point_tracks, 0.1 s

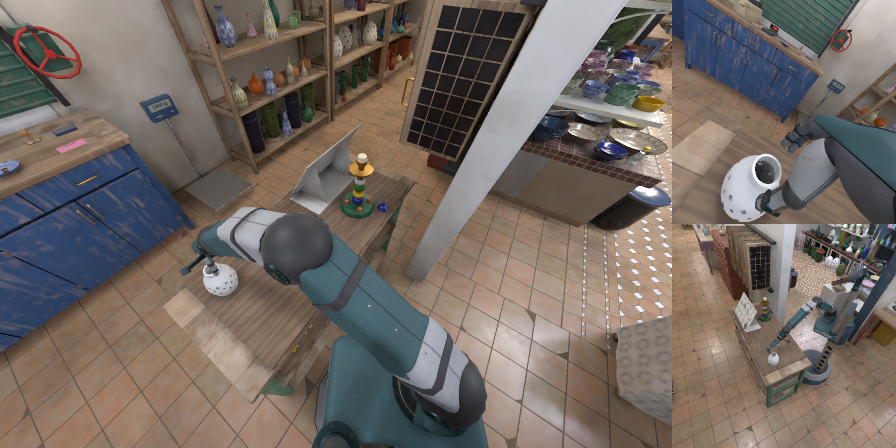R -421 131 743, -12 71 69, -72 -54 43, 74, tips 15 2 124, 21 91 125, 4 92 125. Base. Head 7 52. Camera 847, 0 -62 -79
0: (196.8, 238.6, 0.660)
1: (214.9, 271.5, 0.723)
2: (201.4, 254.0, 0.763)
3: (0.015, 0.002, 0.124)
4: (0.021, 0.091, 0.125)
5: (0.004, 0.092, 0.125)
base: (0.000, 0.000, 0.000)
head: (0.119, 0.903)

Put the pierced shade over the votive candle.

0: (196.7, 240.9, 0.668)
1: (214.1, 272.4, 0.733)
2: (201.7, 256.5, 0.770)
3: (0.015, 0.007, 0.124)
4: (0.021, 0.088, 0.125)
5: (0.004, 0.089, 0.125)
